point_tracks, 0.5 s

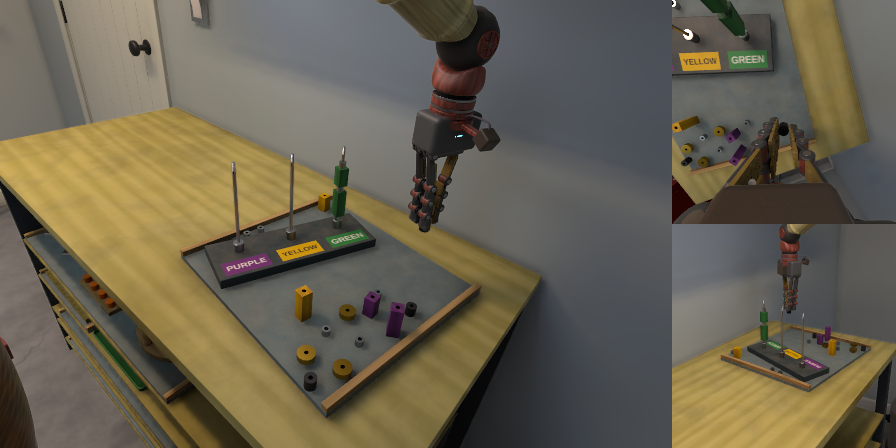R 158 -18 693, -7 83 55, 87 -22 44, 16. Base. Camera 496, 8 -83 -54
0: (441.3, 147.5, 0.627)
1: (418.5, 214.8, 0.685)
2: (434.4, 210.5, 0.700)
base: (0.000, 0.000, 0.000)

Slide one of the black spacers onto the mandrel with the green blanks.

0: (398.2, 79.8, 0.629)
1: (379.3, 152.4, 0.687)
2: (394.3, 150.0, 0.701)
